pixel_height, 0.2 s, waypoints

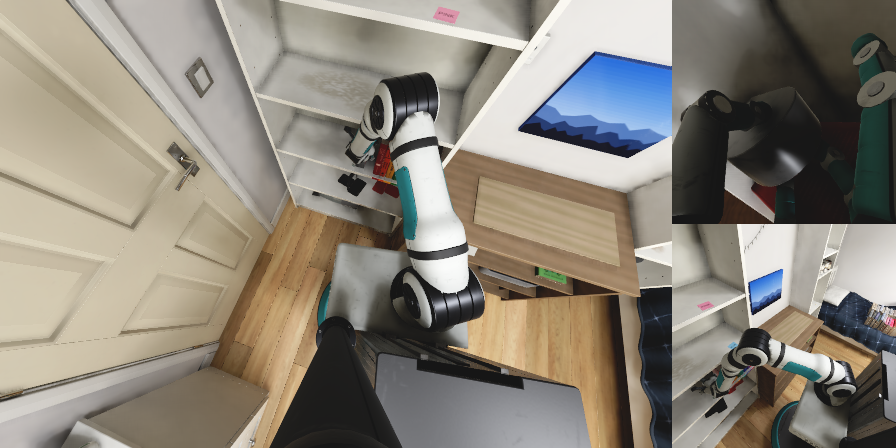R 136 839 706, 23 70 67, 94 0 -33, 42, tips 0 -31 146, 89 -29 146, 17 22 146, -15 23 145, -89 -29 145. Base. Camera 905, 0 93 36, 100 0 0

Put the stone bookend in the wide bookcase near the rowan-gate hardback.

R364147065500500500502t500499500i500500500m500500501r498500500l499499500 B500500500
